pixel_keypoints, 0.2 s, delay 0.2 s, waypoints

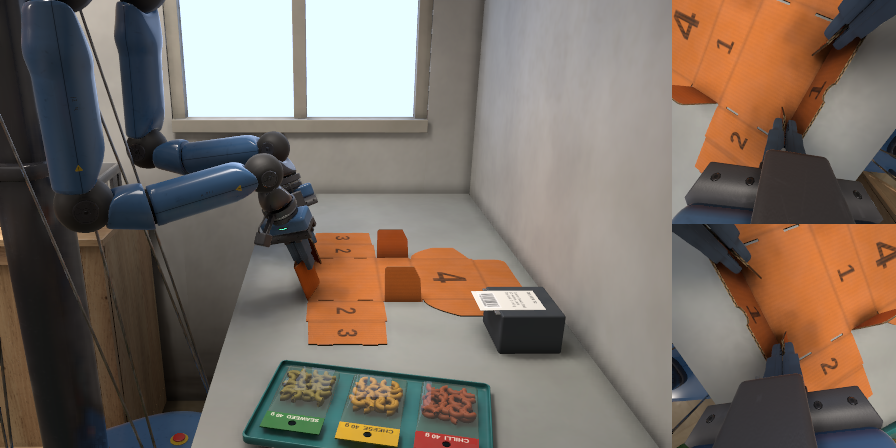R -63 79 1273, 33 79 52, 92 -17 -34, 5. L -62 36 1402, 35 93 11, -91 37 -20, 7. Base. Camera 568, 0 -94 -33

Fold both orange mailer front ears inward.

R450490499467558500476557498 L454449502470524501477520501 B500500500
